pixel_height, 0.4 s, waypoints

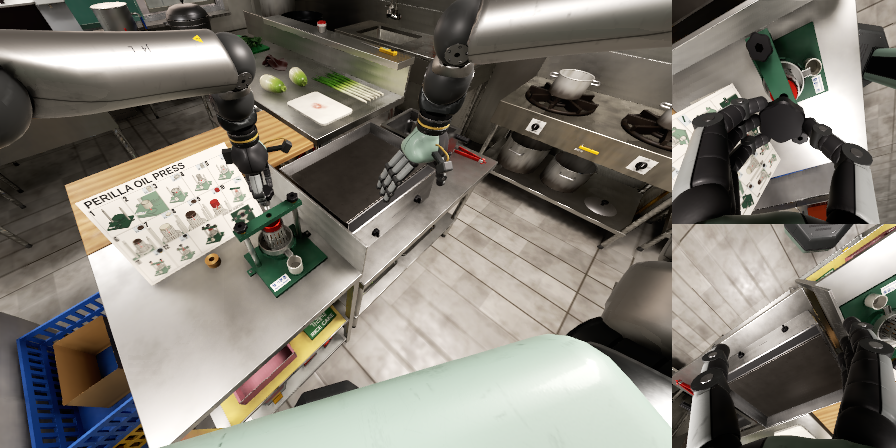R 184 395 439, 0 100 0, -97 0 -24, 126, tips 0 -75 145, 23 74 147, 0 74 147, -23 74 147. L -193 436 459, -1 100 -1, 27 -1 -96, 46, tips 0 30 144, 23 -27 146, 0 -34 147, -23 -22 145. Base. Camera 727, 0 78 63, 100 0 0

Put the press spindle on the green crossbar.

R412184332500500500500 L260192289500495500485t500477492i500512497m500522495r500505499 B500500500
